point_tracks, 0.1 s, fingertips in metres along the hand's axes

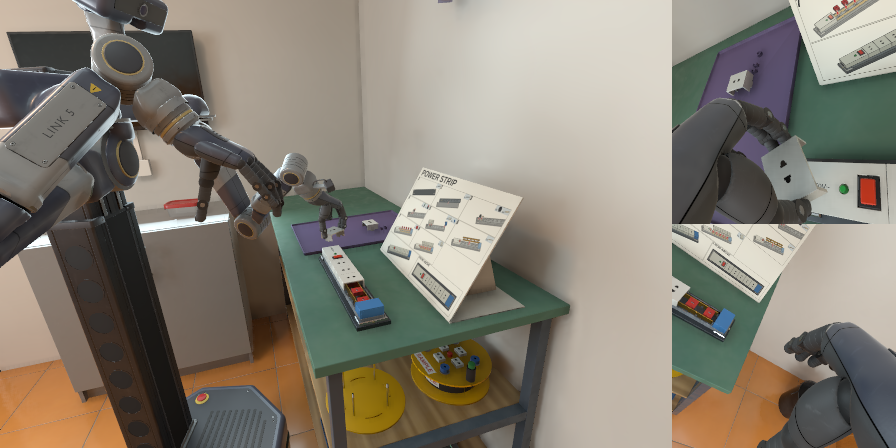R -155 -21 525, 6 94 33, 98 -12 15, 96, tips 15 -12 123, 21 106 124, 4 106 125, -13 107 122, -28 104 102. L -10 22 1005, 6 94 33, -68 28 -67, 49, tips 15 -14 125, 24 -79 125, 7 -79 125, -10 -42 56, -22 -41 51. Base. Camera 454, -6 -94 -33
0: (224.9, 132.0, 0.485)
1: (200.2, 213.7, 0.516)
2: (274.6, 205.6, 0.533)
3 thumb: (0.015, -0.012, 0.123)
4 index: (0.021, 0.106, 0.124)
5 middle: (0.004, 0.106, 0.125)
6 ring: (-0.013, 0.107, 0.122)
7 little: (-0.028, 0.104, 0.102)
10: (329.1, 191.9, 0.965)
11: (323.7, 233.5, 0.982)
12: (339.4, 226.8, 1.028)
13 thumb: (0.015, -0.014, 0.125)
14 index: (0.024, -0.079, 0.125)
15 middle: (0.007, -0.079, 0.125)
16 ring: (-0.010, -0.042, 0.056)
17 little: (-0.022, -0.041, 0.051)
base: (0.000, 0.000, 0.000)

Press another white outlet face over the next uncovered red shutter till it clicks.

0: (225.0, 132.1, 0.486)
1: (200.3, 213.7, 0.516)
2: (274.7, 205.6, 0.533)
10: (333.5, 195.7, 0.918)
11: (328.8, 238.3, 0.940)
12: (343.2, 233.2, 0.972)
13 thumb: (0.019, -0.056, 0.111)
14 index: (0.022, -0.056, 0.120)
15 middle: (0.006, -0.057, 0.118)
16 ring: (-0.010, -0.043, 0.056)
17 little: (-0.021, -0.041, 0.051)
